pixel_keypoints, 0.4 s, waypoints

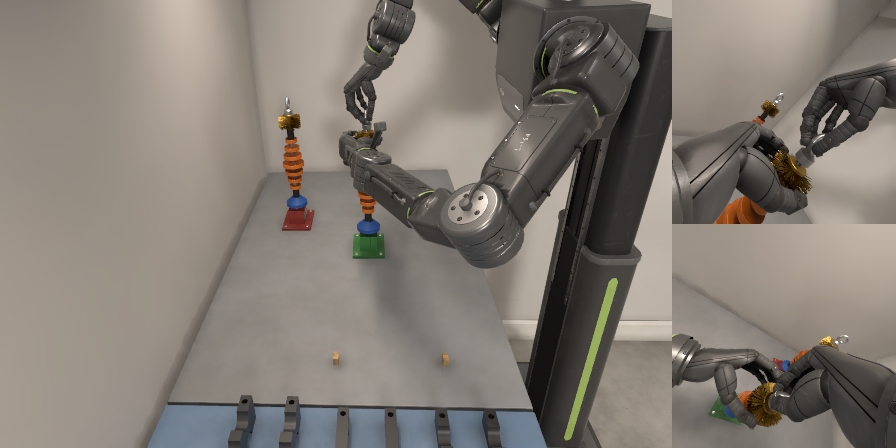R 63 -236 1055, 24 88 42, -92 6 39, 3, tips 12 30 104, 17 45 105, 3 46 104, -10 50 102, -23 43 92. L 68 -196 1082, 48 -37 79, 88 21 -43, 49, tips 12 -8 105, 18 -70 105, 3 -70 106, -10 -70 102, -24 -67 92. Base. Camera 663, -4 -87 -49

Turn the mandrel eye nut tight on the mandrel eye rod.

R515255497533335498521338499t500498500i501502500m500503500r500502499l500503500 L504390500540372503518368497t501478497i499512499m500506499r500503500l500500500 B500500500
